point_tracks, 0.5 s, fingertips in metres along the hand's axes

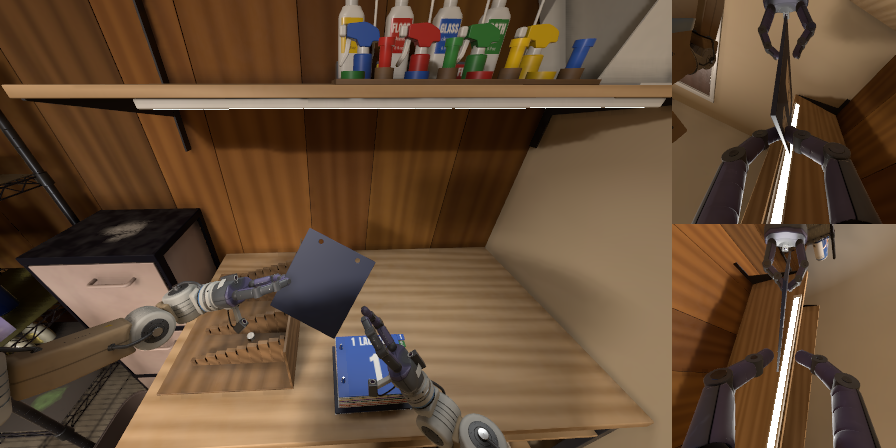R 61 184 435, -58 -81 1, -11 7 -99, 24, tips 0 -20 146, 0 21 147. L -102 114 447, 96 -24 -17, 16 -7 98, 0, tips 0 6 145, 0 -7 146. Base. Head -2 32. Camera 1502, 0 -85 -53
0: (402.6, 368.2, 0.434)
1: (366.0, 312.3, 0.457)
2: (366.7, 323.5, 0.413)
3 thumb: (0.000, -0.020, 0.146)
4 index: (0.000, 0.021, 0.147)
10: (231.2, 291.4, 0.468)
11: (285.7, 278.6, 0.457)
12: (281.9, 281.9, 0.437)
13 thumb: (0.000, 0.006, 0.145)
14 index: (0.000, -0.007, 0.146)
base: (0.000, 0.000, 0.000)
head: (-0.033, 0.559)

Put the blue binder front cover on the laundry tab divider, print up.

0: (391.4, 356.2, 0.446)
1: (357.3, 303.8, 0.458)
2: (358.2, 310.4, 0.428)
3 thumb: (0.000, -0.012, 0.146)
4 index: (0.000, 0.013, 0.147)
10: (231.1, 291.3, 0.468)
11: (285.6, 278.5, 0.457)
12: (281.7, 281.7, 0.437)
13 thumb: (0.000, -0.018, 0.130)
14 index: (0.000, 0.032, 0.117)
head: (-0.032, 0.560)
